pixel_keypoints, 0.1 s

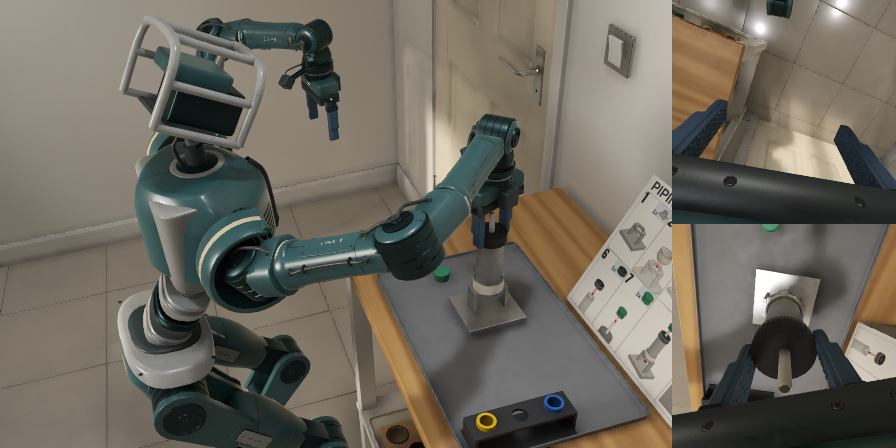R 289 17 1361, 8 82 57, 79 -40 47, 58. L -29 -229 1678, 8 81 58, -40 -50 77, 110. Base. Camera 1805, -8 -81 -58

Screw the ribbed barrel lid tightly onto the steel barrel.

R656431501635518512672509490 L482277500 B500500500
